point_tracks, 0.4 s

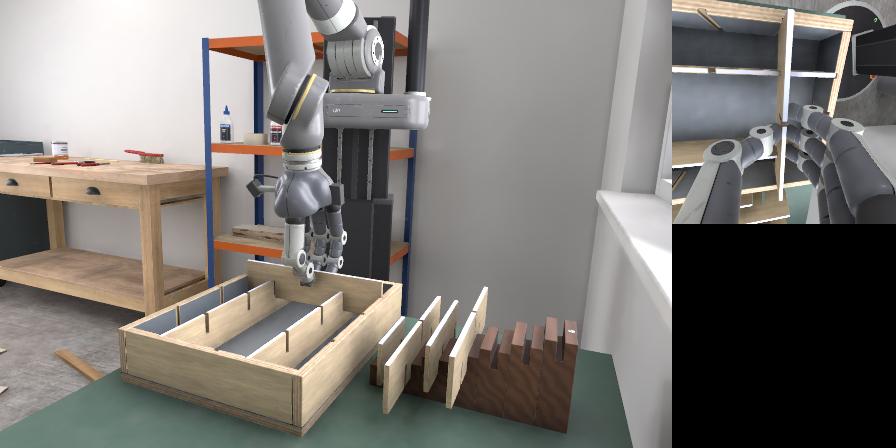R -41 76 813, 6 93 35, 42 -34 84, 0, tips 0 -13 175, 30 9 178, 0 10 178, -30 10 178. Camera 332, 3 -98 -19
0: (304.7, 200.3, 0.771)
1: (307.4, 271.1, 0.804)
2: (313.0, 266.1, 0.821)
3: (0.000, -0.013, 0.175)
4: (0.030, 0.009, 0.178)
5: (0.000, 0.010, 0.178)
6: (-0.030, 0.010, 0.178)

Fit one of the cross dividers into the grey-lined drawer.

0: (304.6, 216.3, 0.776)
1: (307.3, 286.1, 0.809)
2: (312.8, 280.8, 0.826)
3: (0.000, 0.014, 0.161)
4: (0.030, -0.005, 0.171)
5: (0.000, -0.005, 0.171)
6: (-0.030, -0.003, 0.172)
